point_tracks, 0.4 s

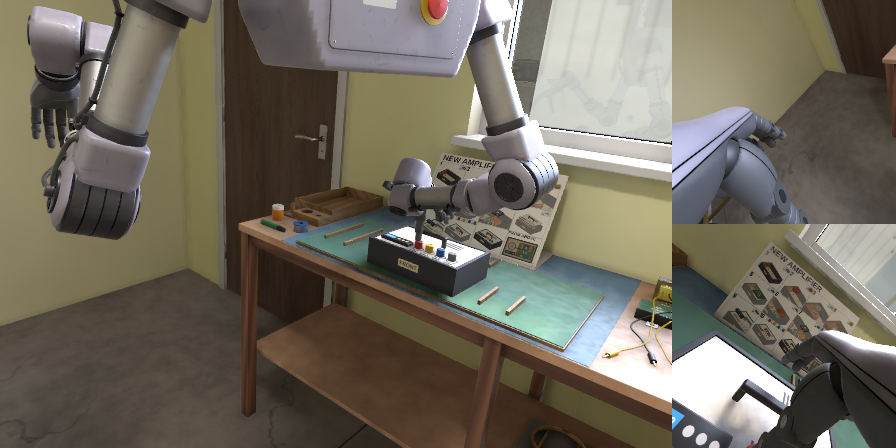R 257 11 1259, 10 87 48, 68 -41 60, 96, tips 17 -9 124, 26 106 124, 5 107 125, -11 40 66, -27 38 60. L -495 -143 878, -6 94 32, 56 30 -77, 96, tips 15 12 123, 26 -105 124, 5 -106 125, -16 -106 122, -40 -102 103. Base. Camera 536, 7 -94 -32
0: (430.3, 186.6, 1.201)
1: (417.9, 236.2, 1.224)
2: (442.0, 218.3, 1.294)
3: (0.017, -0.009, 0.124)
4: (0.026, 0.106, 0.124)
5: (0.005, 0.107, 0.125)
6: (-0.011, 0.040, 0.066)
7: (-0.027, 0.038, 0.060)
10: (64.5, 80.8, 0.839)
11: (76.3, 153.0, 0.833)
12: (68.6, 142.1, 0.922)
13: (0.015, 0.012, 0.123)
14: (0.026, -0.105, 0.124)
15: (0.005, -0.106, 0.125)
16: (-0.016, -0.106, 0.122)
17: (-0.040, -0.102, 0.103)
base: (0.000, 0.000, 0.000)

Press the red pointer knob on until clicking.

0: (433.2, 169.6, 1.165)
1: (421.4, 221.0, 1.192)
2: (446.1, 202.1, 1.259)
3: (0.015, -0.011, 0.123)
5: (0.005, 0.106, 0.125)
6: (-0.011, 0.040, 0.065)
7: (-0.027, 0.037, 0.059)
10: (64.5, 80.5, 0.839)
11: (76.4, 152.6, 0.833)
12: (68.7, 141.8, 0.923)
